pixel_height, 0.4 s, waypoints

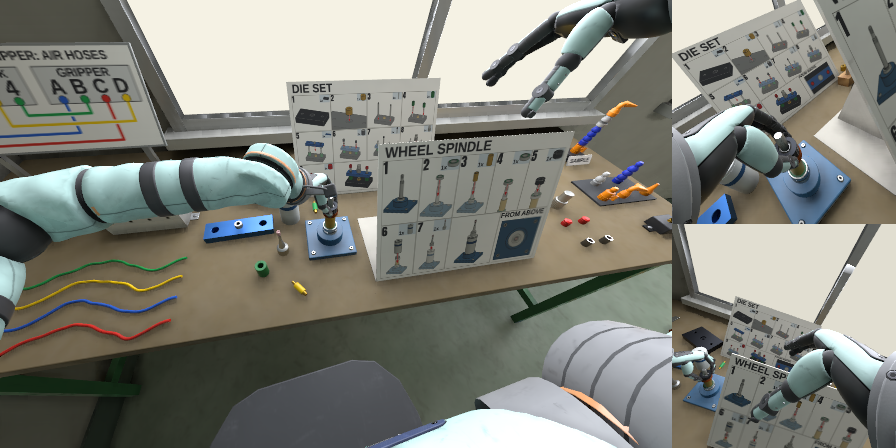R 217 107 300, -47 88 0, -1 0 100, 81, tips 13 -10 103, 18 89 104, 3 90 105. L 4 366 334, 42 91 -4, -9 0 -100, 23, tips 8 -23 103, 17 -57 105, 6 -60 105. Base. Head -15 44. Camera 492, 3 79 62, 100 -4 0

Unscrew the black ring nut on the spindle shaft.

R507088385500500500500t500500500i500500500 L329206125500468500485t514457474i500523490m499523489 B500500500 E500500
